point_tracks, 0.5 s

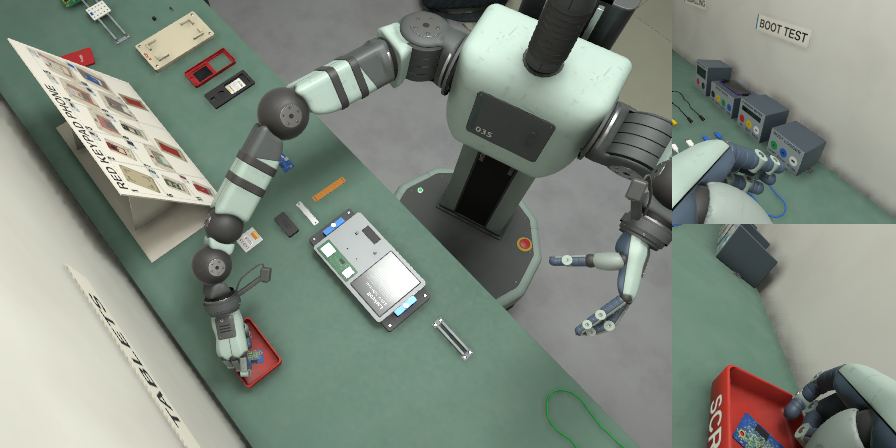R -162 254 1049, 20 64 74, 10 74 -67, 21, tips 14 15 90, 14 62 91, 6 36 62, -8 34 55. L 322 97 769, -85 35 40, -25 -93 28, 81, tips 13 10 103, 18 -89 104, 3 -89 105, -11 -90 102. Base. Camera 1911, -2 -39 -92
0: (226.9, 326.0, 0.960)
1: (248.7, 348.5, 1.063)
2: (248.6, 368.3, 1.035)
3: (0.014, 0.015, 0.090)
4: (0.014, 0.062, 0.091)
5: (0.006, 0.036, 0.062)
6: (-0.008, 0.034, 0.055)
10: (662.7, 265.9, 0.721)
11: (555.4, 259.2, 0.783)
12: (582.2, 329.4, 0.755)
13: (0.013, 0.010, 0.103)
14: (0.018, -0.089, 0.104)
15: (0.003, -0.089, 0.105)
16: (-0.011, -0.090, 0.102)
base: (0.000, 0.000, 0.000)

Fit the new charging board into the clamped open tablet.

0: (225.5, 324.7, 0.951)
1: (247.5, 348.0, 1.053)
2: (247.4, 367.3, 1.027)
3: (0.014, 0.016, 0.091)
6: (-0.009, 0.034, 0.056)
10: (662.6, 265.8, 0.722)
11: (555.3, 259.2, 0.783)
12: (582.2, 329.4, 0.755)
